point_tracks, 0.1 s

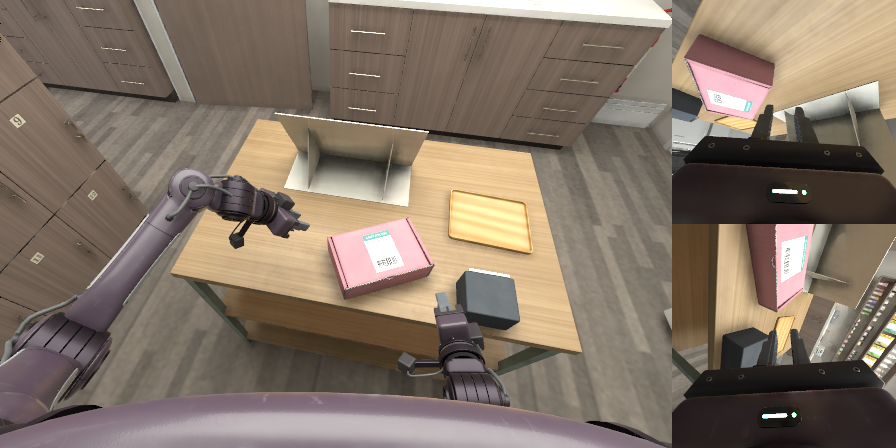R 217 162 610, 12 -41 90, -27 -89 -37, 18. L -89 -7 737, 47 18 86, -60 -65 46, 30. Base. Camera 1564, 0 -58 -82
0: (456.3, 349.3, 0.502)
1: (442.9, 310.0, 0.617)
2: (440.3, 295.2, 0.603)
10: (266.0, 209.4, 0.633)
11: (293.3, 213.6, 0.748)
12: (304.3, 226.7, 0.725)
base: (0.000, 0.000, 0.000)

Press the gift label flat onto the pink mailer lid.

0: (455.9, 349.3, 0.502)
1: (442.6, 310.0, 0.618)
2: (439.9, 295.2, 0.604)
10: (266.1, 209.5, 0.633)
11: (293.3, 213.7, 0.749)
12: (304.4, 226.8, 0.725)
